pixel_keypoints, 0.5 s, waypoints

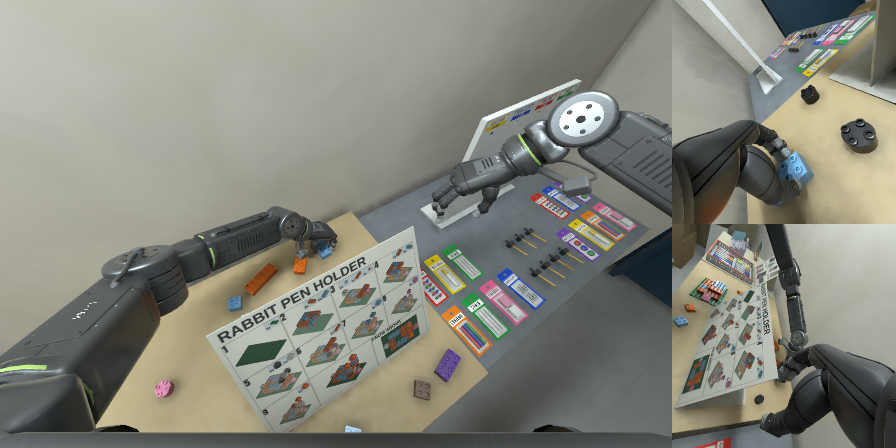R 222 -21 489, 0 62 78, -100 -6 4, 51, tips 13 8 105, 20 71 105, 6 71 105, -8 34 55, -18 33 50. L -37 74 803, 1 62 78, -85 42 -33, 28, tips 13 -20 104, 19 -61 105, 5 -61 105, -8 -34 55, -18 -33 50. Base. Head 0 52. Camera 703, 0 -62 -79

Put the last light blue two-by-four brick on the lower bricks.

R650401500643482500600479500t500500500i501501500m500500500r500500500l501500499 L485501507482541509492534503t501491498i500505499m500504500r500500498l500500498 B500500500 E501501
